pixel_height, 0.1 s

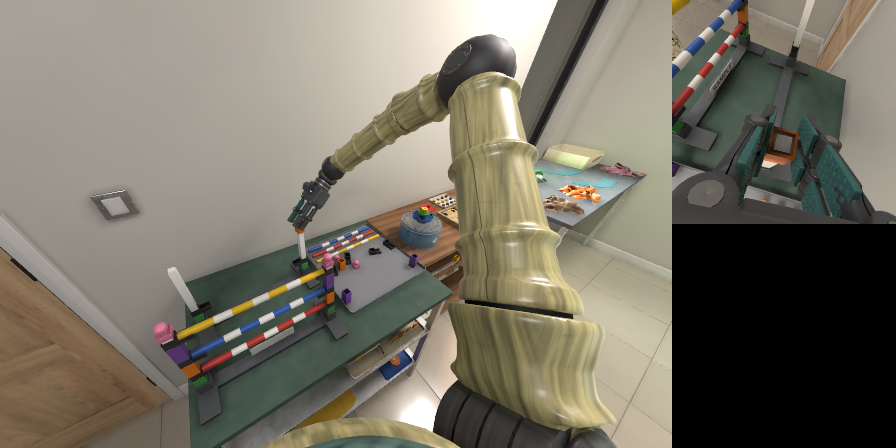R -139 459 671, -57 71 -42, -59 0 81, 26. Base. Camera 744, 0 57 82, 100 0 0

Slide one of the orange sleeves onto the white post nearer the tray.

R298230242500500500492 B500500500
